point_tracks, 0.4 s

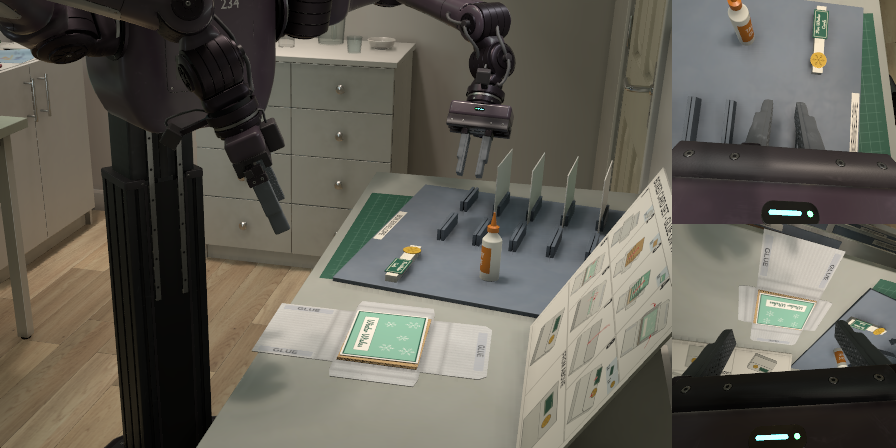R -79 -22 1169, 37 85 37, -11 -35 93, 110. L 240 -98 1557, -23 95 -20, -93 -15 33, 24. Base. Camera 600, 2 -93 -36
0: (239.1, 127.1, 1.125)
1: (278.6, 223.8, 1.109)
2: (273.8, 191.1, 1.230)
10: (481.9, 106.3, 1.581)
11: (457.1, 166.8, 1.565)
12: (481.1, 170.0, 1.550)
base: (0.000, 0.000, 0.000)

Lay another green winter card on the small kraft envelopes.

0: (239.0, 127.3, 1.125)
1: (278.5, 224.0, 1.109)
2: (273.7, 191.3, 1.230)
10: (487.3, 92.0, 1.671)
11: (463.8, 149.2, 1.655)
12: (486.5, 152.0, 1.640)
